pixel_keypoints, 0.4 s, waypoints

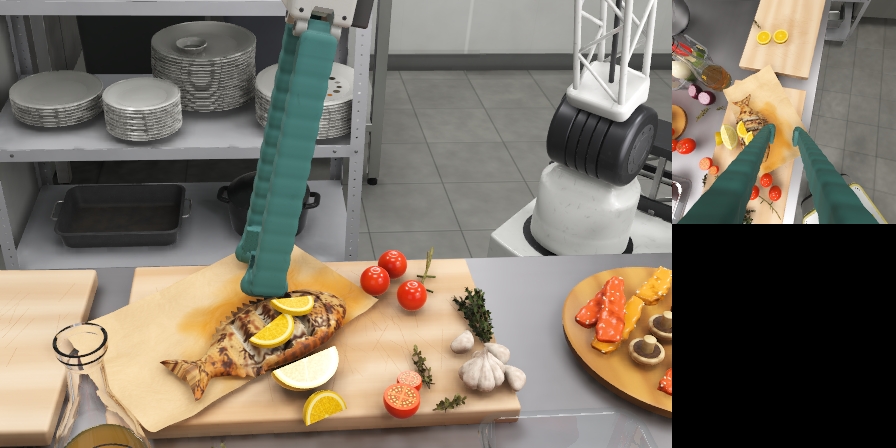R -78 38 878, -22 89 40, -18 -44 88, 46. Camera 573, 4 -83 -55

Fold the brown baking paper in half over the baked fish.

R454335536433501536426487499
